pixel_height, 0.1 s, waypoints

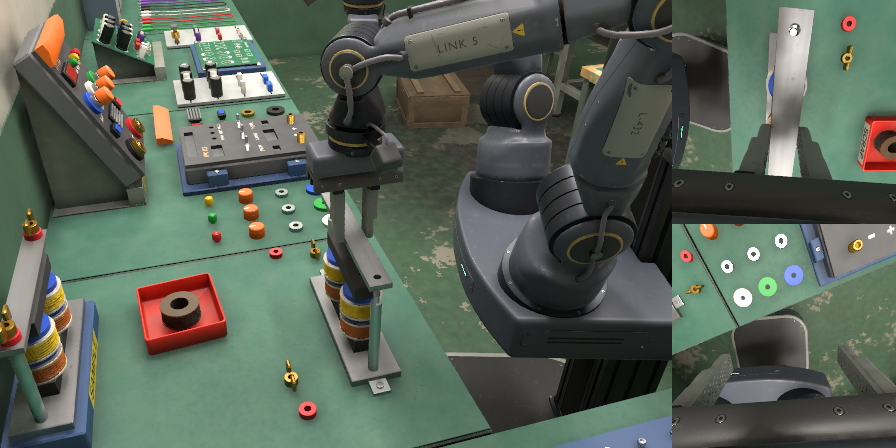R 44 370 1017, 0 100 0, 2 0 100, 110. L 22 436 658, 0 100 0, -96 0 -27, 27. Base. Camera 604, 0 55 84, 100 0 0

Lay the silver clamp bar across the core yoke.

R360081234 L351237153500500500473 B500500500
